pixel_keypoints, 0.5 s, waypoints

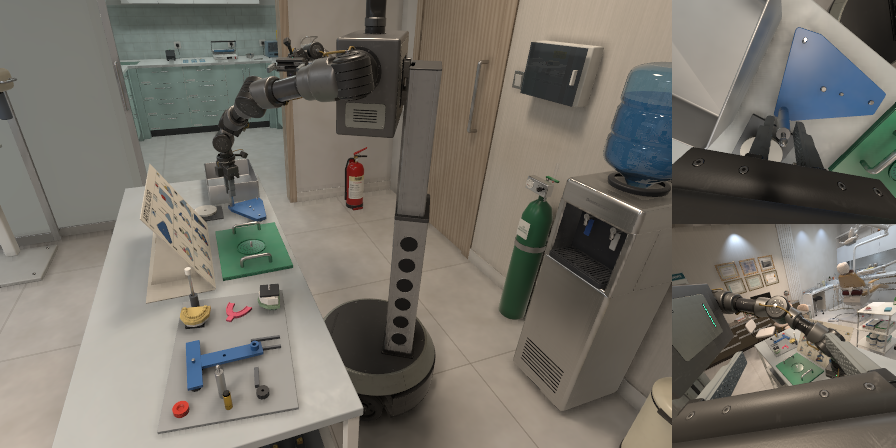R -204 -603 1576, -20 54 -82, -98 -8 18, 110. L -420 -128 1607, 0 87 49, 60 39 -70, 28. Base. Camera 749, 0 -88 -48

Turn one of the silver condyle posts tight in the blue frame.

R456260500 L391407499399452505389449493 B500500500
